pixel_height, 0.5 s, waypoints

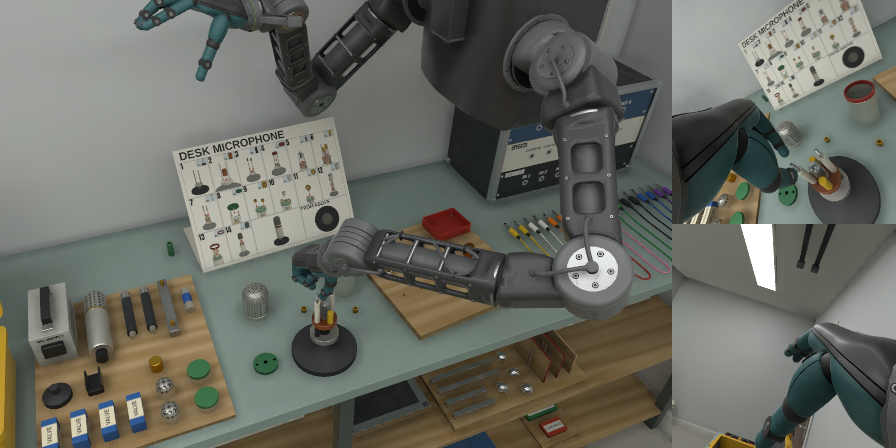R -251 380 926, -57 57 -59, -59 -79 -19, 96, tips 15 -12 123, 21 106 124, 4 106 125, -13 107 122. L -21 813 826, -3 100 4, 65 5 -76, 8, tips 15 -30 124, 16 -63 125, 6 -44 74, -10 -40 66. Base. Camera 1009, 1 62 78, 100 -2 0

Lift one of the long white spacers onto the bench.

Rt500500500 L316303155500499501501t500500500i500500500m500500499r500500500 B500500500
